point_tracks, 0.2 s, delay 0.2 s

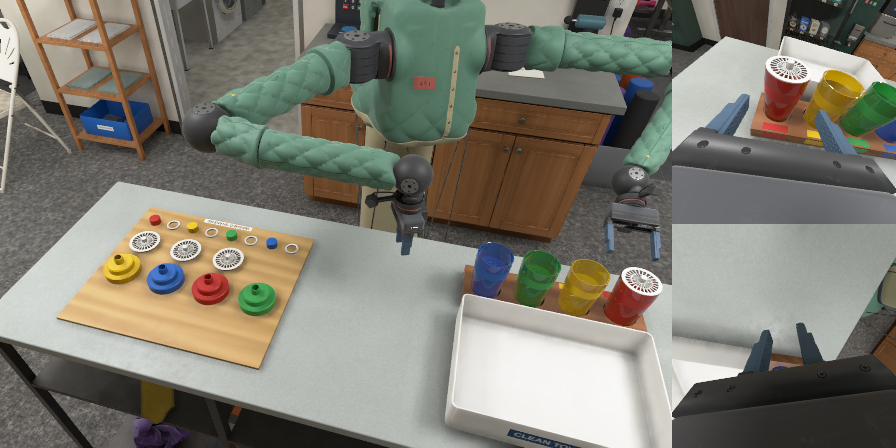R 164 49 1163, 0 74 67, -16 -66 73, 35. L 730 68 1172, -24 86 -44, -97 -18 18, 92. Base. Camera 987, 1 -74 -67
0: (407.2, 205.5, 1.083)
1: (405.0, 250.9, 1.143)
2: (399.1, 235.4, 1.183)
10: (629.9, 209.2, 1.225)
11: (607.2, 246.5, 1.182)
12: (656.3, 255.0, 1.162)
base: (0.000, 0.000, 0.000)

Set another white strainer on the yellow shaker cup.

0: (363.5, 204.5, 1.104)
1: (363.4, 249.1, 1.165)
2: (358.9, 233.9, 1.205)
10: (629.8, 209.2, 1.225)
11: (607.1, 246.4, 1.182)
12: (656.2, 255.0, 1.162)
